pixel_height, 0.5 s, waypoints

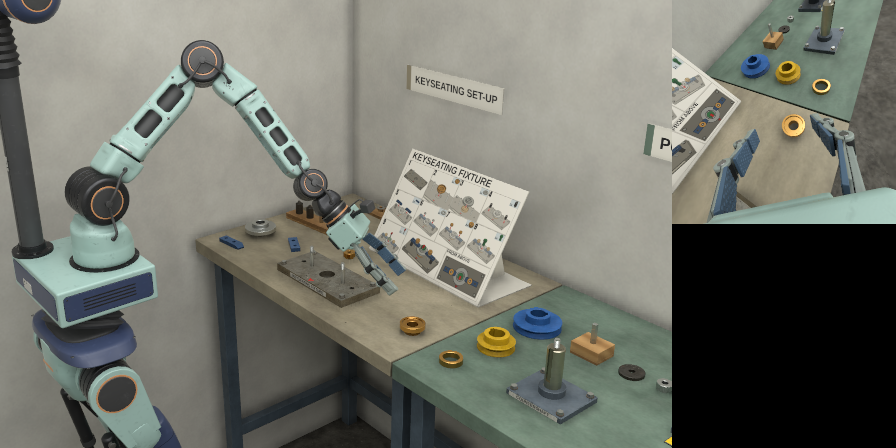R 124 861 1728, 66 73 -17, -25 0 -97, 89. Base. Camera 988, 0 39 92, 100 1 0

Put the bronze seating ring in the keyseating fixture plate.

R399304063498515497500 B500500500
